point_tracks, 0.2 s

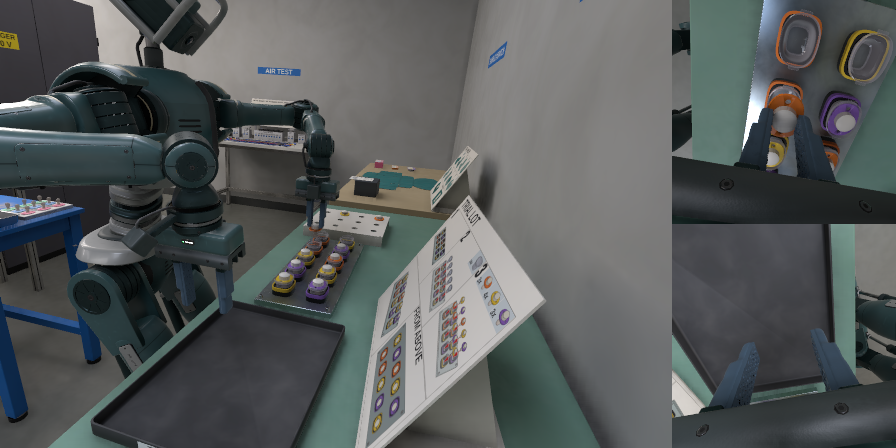R -190 111 528, -5 91 41, -97 -14 21, 50. L -56 -4 994, -7 95 32, 97 14 -21, 22. Base. Camera 414, 7 -95 -31
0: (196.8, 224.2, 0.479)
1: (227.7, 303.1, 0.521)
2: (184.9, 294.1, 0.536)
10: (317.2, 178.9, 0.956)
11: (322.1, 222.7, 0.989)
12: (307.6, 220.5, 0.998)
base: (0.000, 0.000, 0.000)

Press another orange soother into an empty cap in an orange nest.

0: (196.8, 223.9, 0.479)
1: (227.7, 302.7, 0.521)
2: (184.9, 293.7, 0.536)
10: (317.1, 181.4, 0.950)
11: (320.1, 225.3, 0.984)
12: (308.9, 223.6, 0.990)
